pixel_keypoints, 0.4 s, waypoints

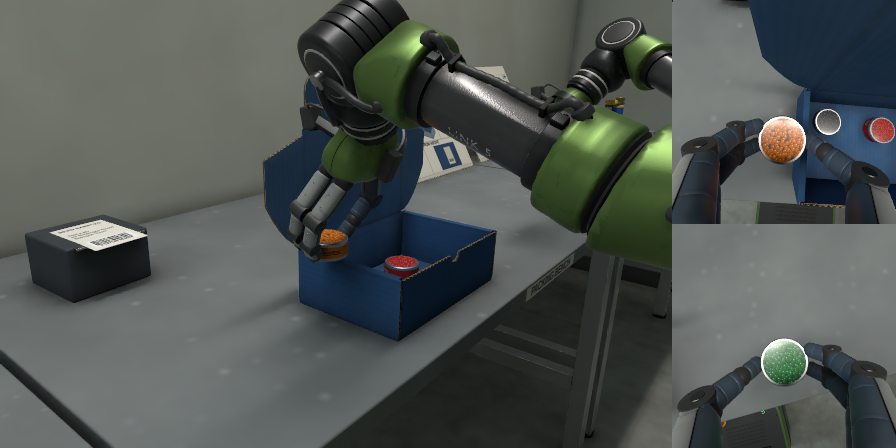R 362 -95 987, -24 79 56, 78 -18 60, 42, tips 0 -30 145, 12 29 146, -12 29 146. L -9 14 628, -32 79 52, 65 -22 73, 42, tips 0 29 145, 12 -30 146, -12 -30 146. Base. Camera 317, 1 -95 -30

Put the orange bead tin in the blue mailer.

R733328500693421505708417495t500513497i500485496m500489498 L608372595576488578555501601t500486497i500516496m500513498 B500500500
